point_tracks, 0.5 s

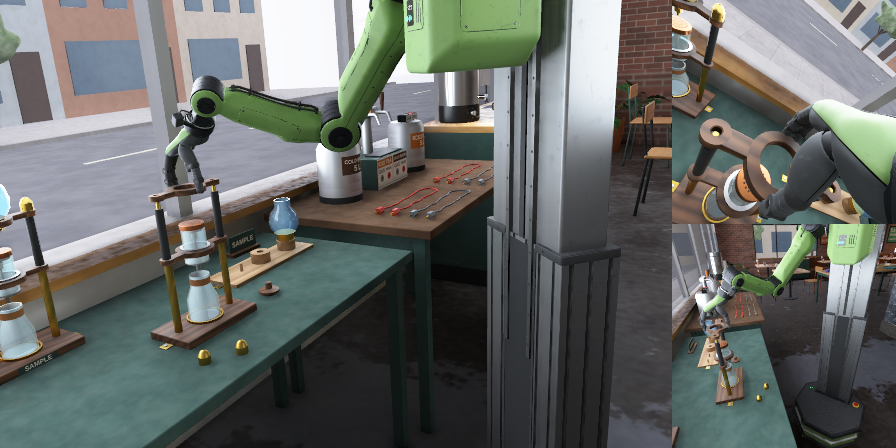R -338 -86 1290, 9 96 28, -77 -11 62, 82, tips 15 -1 124, 24 97 125, 6 97 125, -10 43 56. Base. Camera 595, -7 -96 -28
0: (176.4, 132.0, 1.257)
1: (199.4, 186.8, 1.259)
2: (171.8, 183.6, 1.322)
3: (0.015, -0.001, 0.124)
4: (0.024, 0.097, 0.125)
5: (0.006, 0.097, 0.125)
6: (-0.010, 0.043, 0.056)
base: (0.000, 0.000, 0.000)

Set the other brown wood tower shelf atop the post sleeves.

0: (177.7, 136.2, 1.259)
1: (198.6, 190.5, 1.266)
2: (174.9, 187.7, 1.320)
3: (0.016, 0.023, 0.124)
4: (0.022, 0.083, 0.126)
5: (0.006, 0.085, 0.125)
